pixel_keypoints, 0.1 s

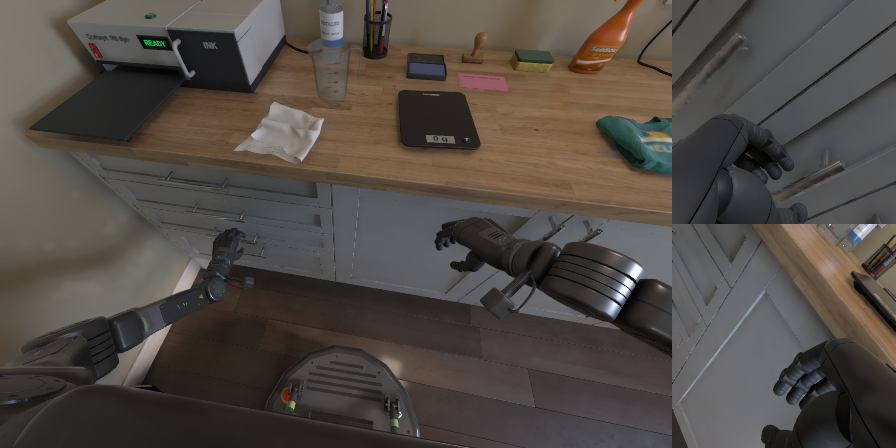R 229 62 506, -5 40 91, -41 -84 35, 28, tips 15 25 125, 21 69 125, 4 69 125, -12 69 122, -28 71 109. L -330 67 878, 3 -8 100, -1 100 8, 32, tips 15 -23 125, 21 -70 126, 4 -70 125, -13 -71 122, -27 -73 109. Base. Head 8 50. Camera 1288, -2 -55 -84

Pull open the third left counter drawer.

R647511500619562498604526502t500499500i499501500m500500500r500500500l500500500 L392535518408539516407513515t500501500i500500500m500500500r500500500l500500500 B500500500
